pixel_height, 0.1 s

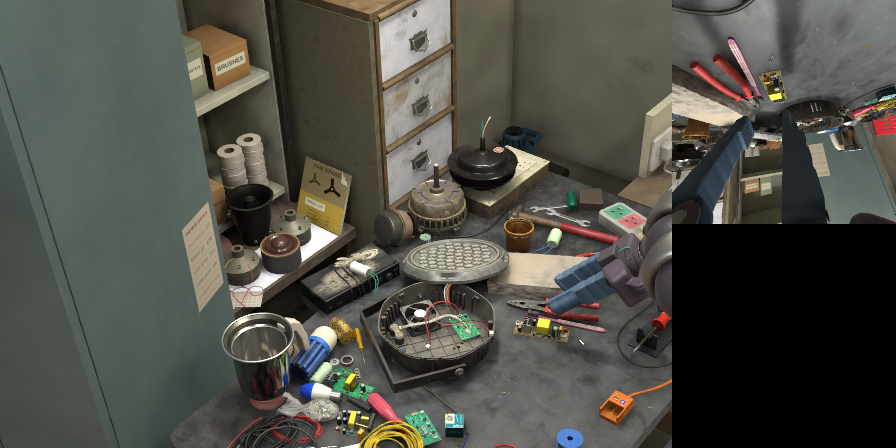R 322 1207 1384, -68 69 25, -35 0 -94, 54. Camera 1296, -5 58 81, 100 8 0

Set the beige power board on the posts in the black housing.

R555308080501498502500
